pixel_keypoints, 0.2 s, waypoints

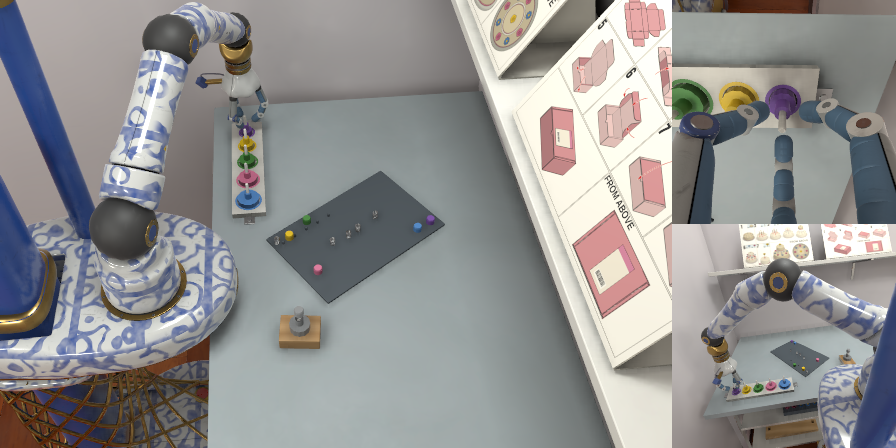R -225 -263 1750, 0 65 76, 40 -69 60, 31, tips 0 -23 147, 20 12 147, -20 12 146. Base. Camera 1220, 0 -65 -76

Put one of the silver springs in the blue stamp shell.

R405271484406339486413323484t500500500i500500500m500500500 B500500500
